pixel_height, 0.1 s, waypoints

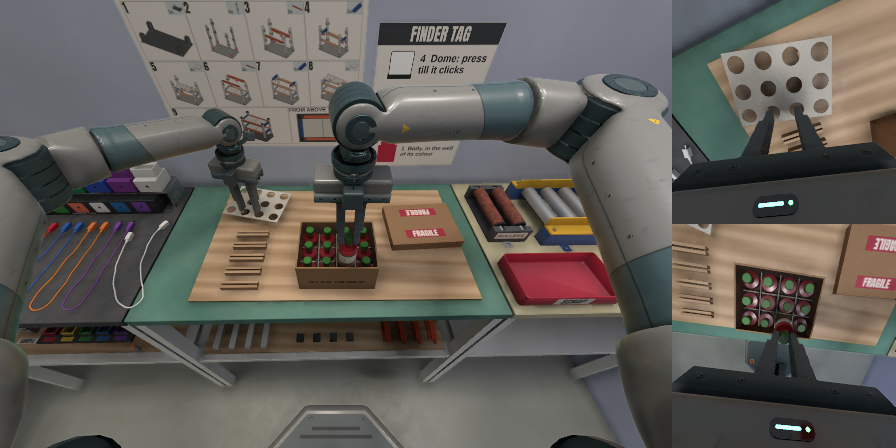R 27 421 343, 0 100 0, 100 0 0, 19. L -265 553 566, 0 100 1, 98 0 -22, 38. Base. Head 0 48. Camera 613, 0 74 67, 100 0 0

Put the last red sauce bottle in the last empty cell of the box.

R347247151500500500494 L249206060500498500500 B500500500 E501500
